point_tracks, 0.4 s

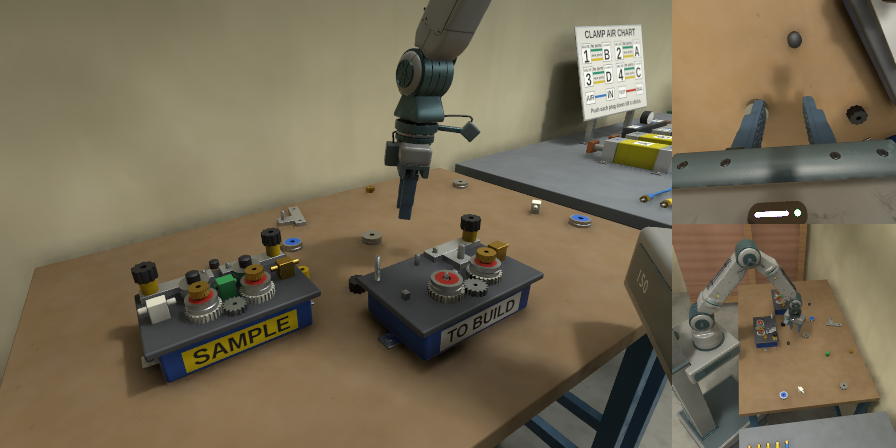R 122 -30 681, -6 90 42, -8 42 -90, 38. Base. Camera 359, -5 -91 -42
0: (413.1, 139.6, 0.630)
1: (401.8, 200.2, 0.707)
2: (404.5, 212.5, 0.654)
base: (0.000, 0.000, 0.000)

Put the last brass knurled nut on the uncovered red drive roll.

0: (401.3, 136.3, 0.722)
1: (393.2, 188.9, 0.803)
2: (386.3, 198.6, 0.754)
